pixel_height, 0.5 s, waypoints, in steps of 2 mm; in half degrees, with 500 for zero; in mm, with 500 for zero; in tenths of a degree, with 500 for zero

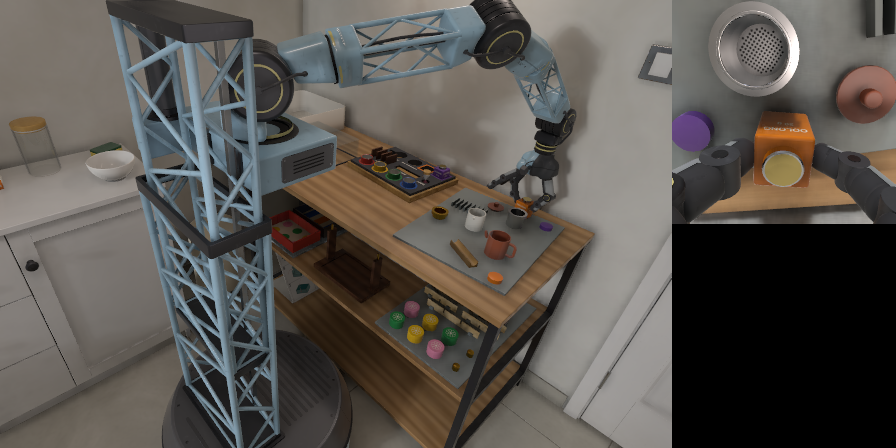R 657 655 1169, 0 100 1, -57 0 82, 39, tips 0 -33 176, 30 121 160, 0 29 178, -30 121 161. Base. Camera 1499, 3 55 83, 100 -5 0

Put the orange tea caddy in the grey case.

R525185448500490500484t500514496i500485510m500480494r500484511 B500500500
